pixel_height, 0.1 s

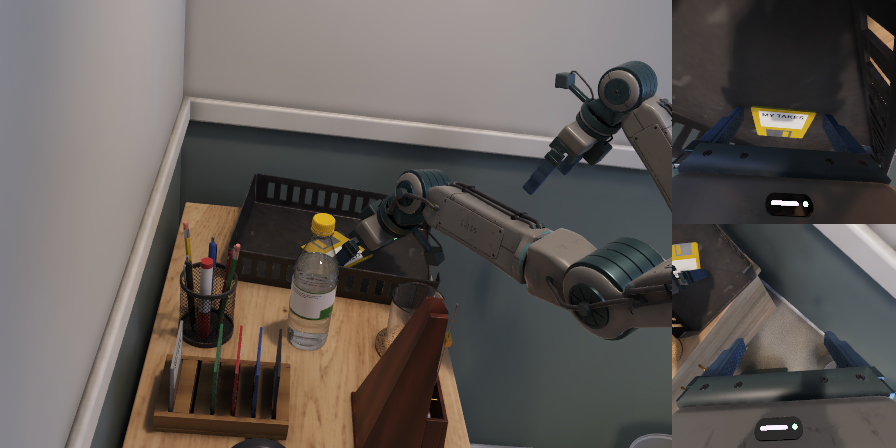R 450 583 1146, -26 93 24, 68 0 73, 110. L 136 745 1076, -37 86 34, -68 0 -73, 110. Camera 767, 7 54 84, 99 -14 0

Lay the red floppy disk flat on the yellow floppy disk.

L356241052500498499500
